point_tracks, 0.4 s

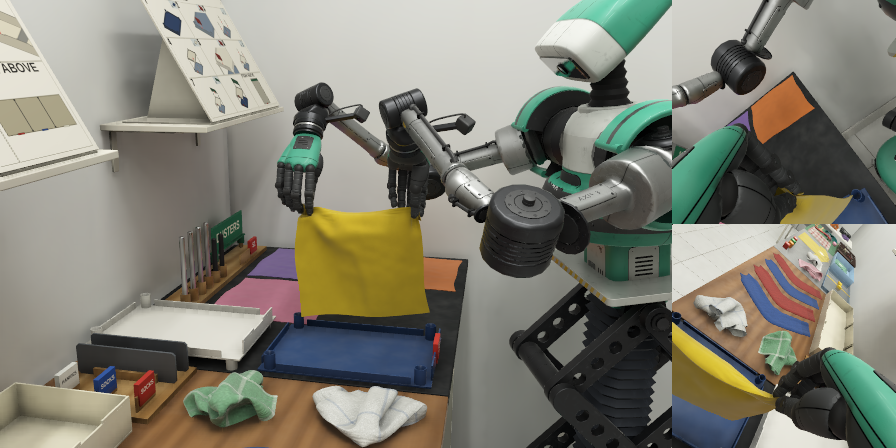R -53 -36 1299, -1 97 25, -21 25 -95, 0, tips 16 57 121, 23 67 126, 3 63 124, -12 60 122, -28 62 109. L 150 -25 1247, 1 97 25, -22 24 -94, 0, tips 12 -37 123, 21 -46 124, 3 -47 126, -13 -47 121, -28 -49 109. Base. Camera 556, 0 -97 -25
0: (307.3, 142.5, 1.268)
1: (308.9, 203.4, 1.308)
2: (306.3, 205.7, 1.289)
3: (0.016, 0.057, 0.121)
4: (0.023, 0.067, 0.126)
5: (0.003, 0.063, 0.124)
6: (-0.012, 0.060, 0.122)
7: (-0.028, 0.062, 0.109)
10: (417.1, 144.7, 1.217)
11: (415.4, 210.5, 1.238)
12: (416.5, 208.1, 1.257)
13: (0.012, -0.037, 0.123)
14: (0.021, -0.046, 0.124)
15: (0.003, -0.047, 0.126)
16: (-0.013, -0.047, 0.121)
17: (-0.028, -0.049, 0.109)
base: (0.000, 0.000, 0.000)

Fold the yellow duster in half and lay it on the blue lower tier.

0: (305.7, 150.5, 1.273)
1: (307.3, 210.9, 1.313)
2: (304.7, 213.3, 1.294)
3: (0.021, 0.087, 0.100)
4: (0.020, 0.043, 0.117)
5: (0.004, 0.055, 0.120)
6: (-0.012, 0.061, 0.122)
7: (-0.027, 0.063, 0.109)
10: (415.6, 153.0, 1.223)
11: (413.9, 218.4, 1.243)
12: (415.1, 215.8, 1.262)
13: (0.020, -0.073, 0.103)
14: (0.018, -0.025, 0.113)
15: (0.005, -0.035, 0.119)
